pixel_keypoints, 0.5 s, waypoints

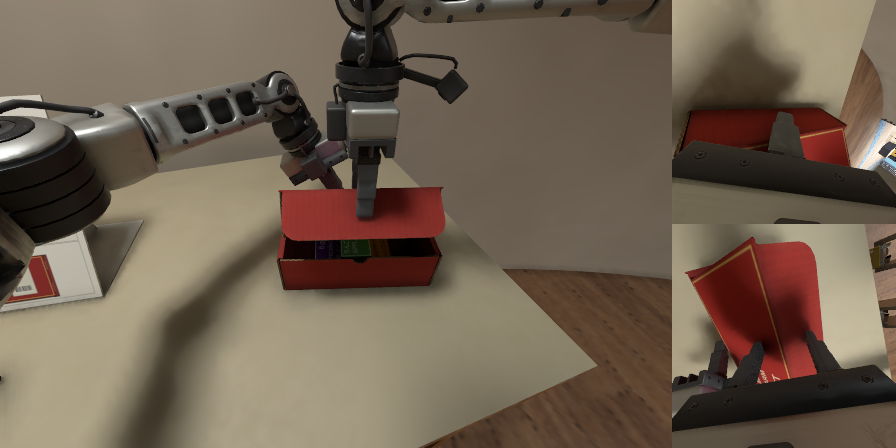R 35 -42 360, 0 80 60, 3 60 -80, 58. L 9 -58 527, 49 64 59, 87 -39 -31, 0. Base. Head -10 42. Camera 377, 0 -74 -67

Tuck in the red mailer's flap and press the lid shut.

R533346451522439496526496548 L470382494508451495499458495 B500500500
